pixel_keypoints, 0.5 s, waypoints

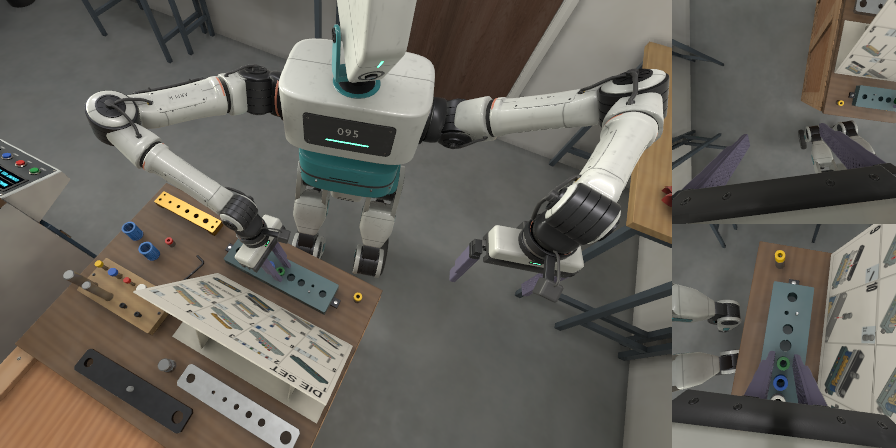R -147 125 909, 21 57 79, -46 77 -44, 33. L 298 110 649, -4 48 88, -98 -19 6, 128. Base. Camera 910, 4 -48 -88

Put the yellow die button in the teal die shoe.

R509567439514579459503609454 L685547500 B500500500
